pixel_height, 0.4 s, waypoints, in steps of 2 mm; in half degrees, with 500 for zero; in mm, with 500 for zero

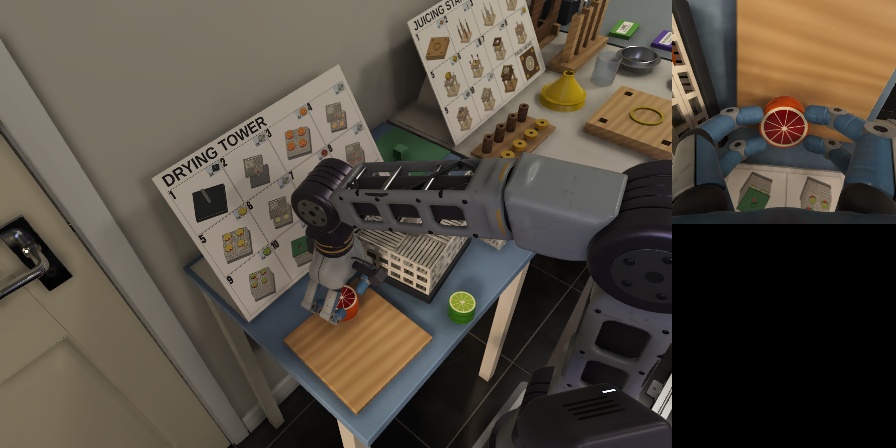R -55 699 472, 0 100 0, -58 0 -82, 40, tips 19 -28 131, 18 28 131, -18 29 131, -18 -28 131. Camera 1538, -7 73 68, 100 9 0

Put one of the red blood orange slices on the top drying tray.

R343284439499501500483t499506498i500496498m500495498r500504497
